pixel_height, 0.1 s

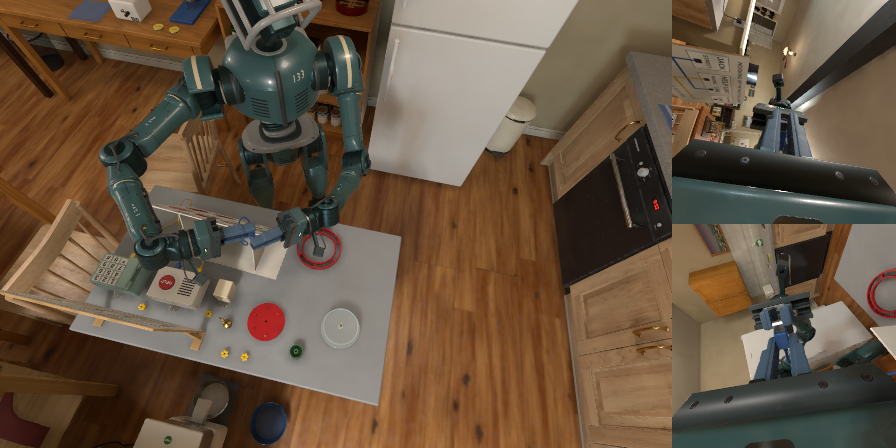R -180 708 367, 89 24 40, -24 97 -6, 15. L -162 711 335, -81 -23 -55, 23 -97 6, 11. Base. Camera 1151, 3 88 48, 100 -4 0

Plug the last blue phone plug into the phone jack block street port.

R249229443500500500485 L255242441500500500515 B500500500
